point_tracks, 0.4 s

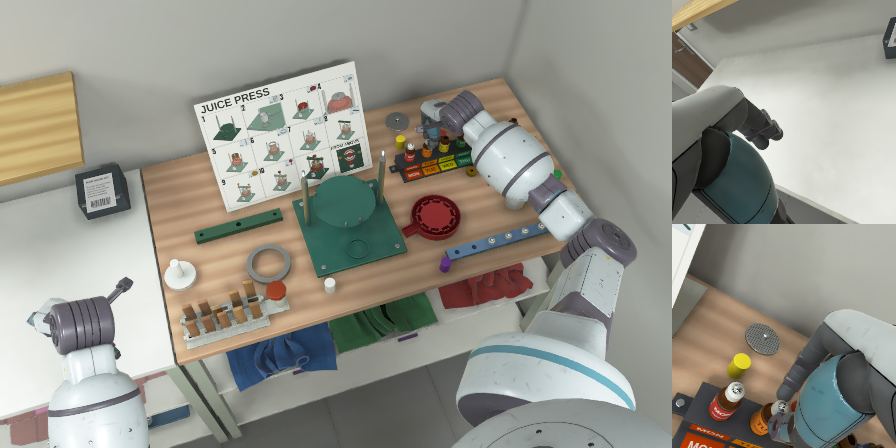R 259 -237 1691, 1 54 84, -18 -83 53, 6, tips 21 40 153, 24 76 155, 9 56 79. L -494 222 1188, 1 54 84, 91 34 -23, 119, tips 21 14 152, 30 -130 154, 6 -130 154. Base. Camera 1406, -1 -54 -84
0: (433.9, 107.5, 1.589)
1: (429.6, 141.1, 1.684)
2: (427.2, 134.1, 1.698)
3: (0.021, 0.040, 0.153)
4: (0.024, 0.076, 0.155)
5: (0.009, 0.056, 0.079)
10: (56.7, 311.4, 1.086)
11: (110.7, 350.8, 1.172)
12: (52.7, 323.2, 1.204)
13: (0.021, 0.014, 0.152)
14: (0.030, -0.130, 0.154)
15: (0.006, -0.130, 0.154)
base: (0.000, 0.000, 0.000)

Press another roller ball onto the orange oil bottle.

0: (433.7, 107.7, 1.590)
1: (429.9, 142.5, 1.683)
2: (426.7, 133.2, 1.701)
3: (0.022, 0.034, 0.153)
4: (0.023, 0.082, 0.155)
5: (0.009, 0.055, 0.082)
10: (56.8, 311.5, 1.087)
11: (110.8, 350.9, 1.172)
12: (52.8, 323.3, 1.204)
13: (0.021, 0.013, 0.152)
